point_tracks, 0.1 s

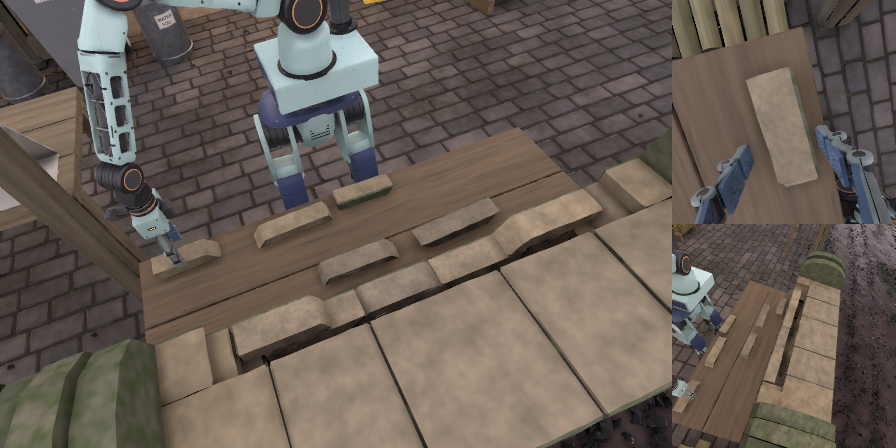R -419 64 1039, 9 58 81, -38 -73 57, 78. Base. Camera 919, -10 -57 -81
0: (155.0, 220.7, 0.941)
1: (178.8, 262.0, 1.011)
2: (173.3, 233.5, 1.066)
base: (0.000, 0.000, 0.000)

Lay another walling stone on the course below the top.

0: (156.9, 222.4, 0.948)
1: (180.6, 263.2, 1.018)
2: (174.8, 234.9, 1.073)
